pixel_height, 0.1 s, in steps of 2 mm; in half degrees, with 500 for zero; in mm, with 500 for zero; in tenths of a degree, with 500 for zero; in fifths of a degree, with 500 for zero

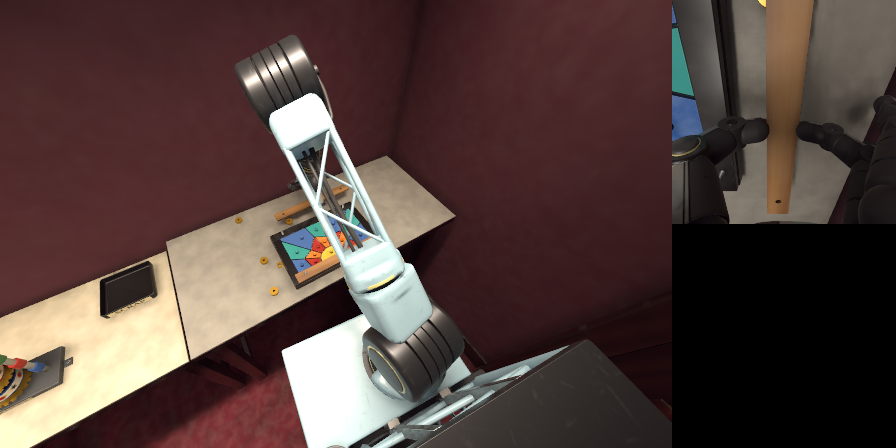R -99 805 760, -2 100 2, -53 -3 85, 28, tips 0 -28 158, 30 106 171, 0 23 160, -30 107 170. Base. Head -24 52. Camera 1705, 0 79 62, 100 0 0

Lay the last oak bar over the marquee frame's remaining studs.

R312202464500501500485t500513494i500496503m500481491r500496503 B500500500
